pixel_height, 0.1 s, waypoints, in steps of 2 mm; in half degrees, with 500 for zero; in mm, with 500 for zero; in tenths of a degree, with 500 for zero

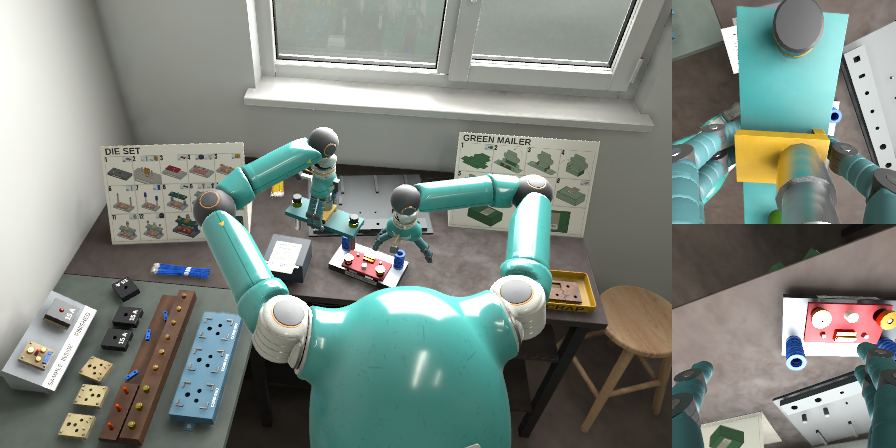R 191 1083 1019, 8 97 21, -93 0 37, 126, tips 0 -75 145, 12 74 147, -12 74 146. L -22 992 1061, 0 100 0, 44 0 90, 65, tips 0 41 145, 12 -41 146, -12 -41 146. Base. Camera 1979, 1 69 72, 100 -1 0

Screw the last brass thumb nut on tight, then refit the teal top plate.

R412251451507433500499t500500500i500499500m500500500 L349212488500500500485t500454482i500540489m500541487 B501499500
